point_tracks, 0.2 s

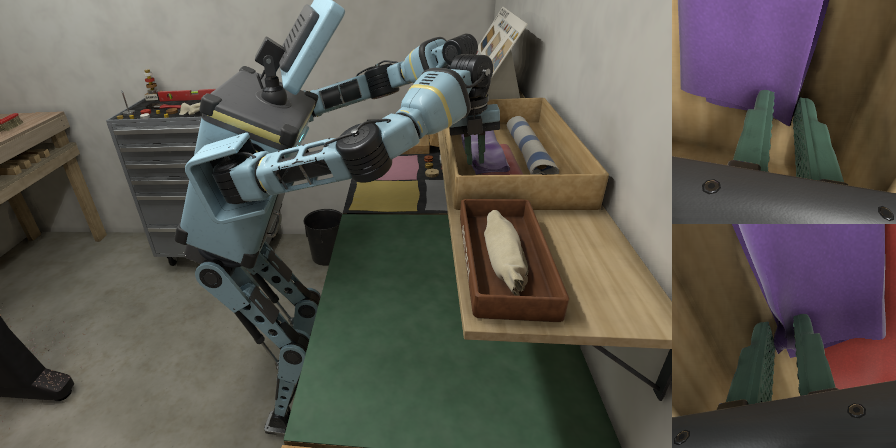R 338 -159 1100, 20 85 49, 97 -8 -25, 16. L 372 -288 1313, 20 85 49, -96 7 26, 16. Base. Camera 833, -8 -85 -52
0: (472.0, 109.1, 1.042)
1: (466.7, 158.1, 1.105)
2: (482.3, 156.4, 1.096)
10: (461.0, 81.9, 1.254)
11: (457.0, 124.2, 1.318)
12: (470.1, 122.5, 1.309)
base: (0.000, 0.000, 0.000)

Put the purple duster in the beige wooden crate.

0: (470.3, 109.7, 1.043)
1: (464.5, 158.7, 1.107)
2: (480.0, 157.1, 1.098)
10: (459.3, 82.3, 1.255)
11: (455.1, 124.5, 1.319)
12: (468.2, 122.9, 1.310)
